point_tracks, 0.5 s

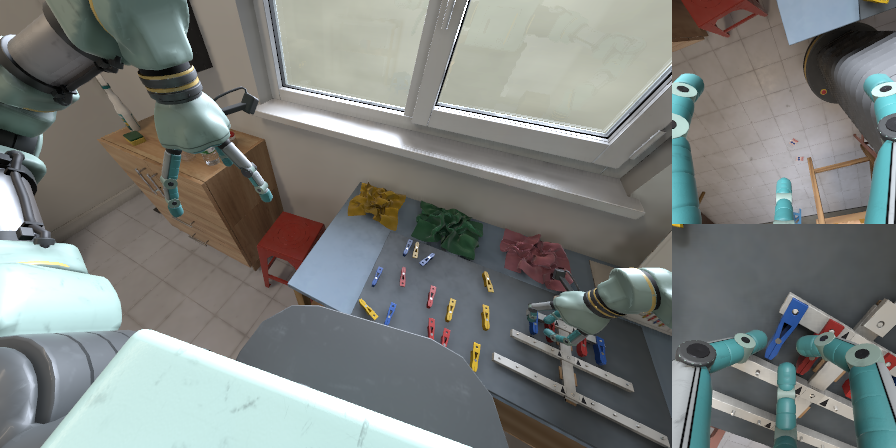R 559 268 603, -6 62 78, 87 42 -27, 28, tips 0 -26 146, 16 12 144, -16 12 144. L -199 -67 398, 0 65 76, 96 21 -18, 142, tips 0 82 147, 71 -41 147, -71 -41 147. Base. Camera 679, 0 -65 -76
0: (584.4, 308.5, 0.508)
1: (533.0, 317.9, 0.609)
2: (552.8, 327.5, 0.596)
3: (0.000, -0.026, 0.146)
4: (0.016, 0.012, 0.144)
5: (-0.016, 0.012, 0.144)
10: (189.4, 117.1, 0.306)
11: (264.2, 193.8, 0.383)
12: (184.8, 177.2, 0.413)
13: (0.000, 0.082, 0.147)
14: (0.071, -0.041, 0.147)
15: (-0.071, -0.041, 0.147)
base: (0.000, 0.000, 0.000)

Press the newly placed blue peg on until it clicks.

0: (574.8, 297.9, 0.532)
1: (535.4, 313.7, 0.629)
2: (563.2, 323.4, 0.602)
3: (0.000, -0.028, 0.147)
4: (0.024, 0.014, 0.147)
5: (-0.023, 0.014, 0.147)
10: (189.6, 117.1, 0.308)
11: (264.1, 193.5, 0.384)
12: (185.0, 177.0, 0.414)
